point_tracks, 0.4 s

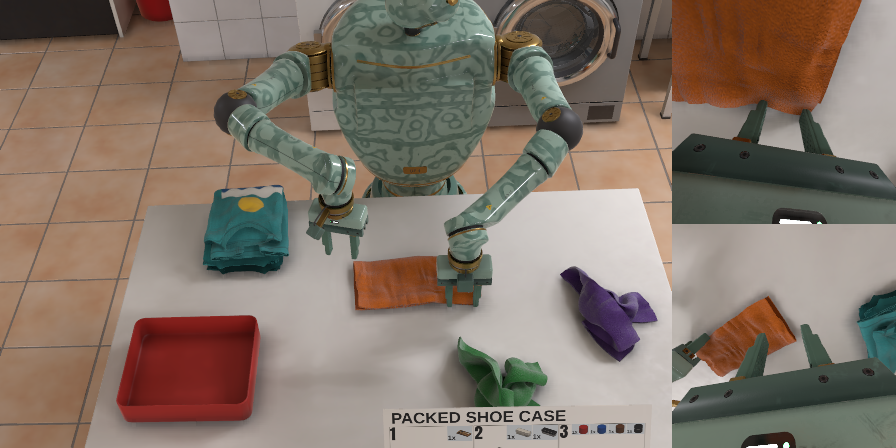R 12 54 1789, 8 70 71, -96 -15 26, 45. L 270 163 1849, 7 71 71, 100 -2 -8, 45. Base. Camera 1455, -8 -71 -71
0: (336.2, 207.5, 1.704)
1: (355.9, 251.5, 1.780)
2: (325.9, 246.6, 1.797)
10: (463.6, 261.3, 1.764)
11: (476.8, 299.0, 1.846)
12: (446.4, 299.3, 1.851)
base: (0.000, 0.000, 0.000)

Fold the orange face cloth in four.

0: (335.8, 209.4, 1.700)
1: (356.3, 251.8, 1.779)
2: (325.4, 249.9, 1.791)
10: (464.3, 253.8, 1.753)
11: (477.8, 291.9, 1.835)
12: (447.1, 292.3, 1.841)
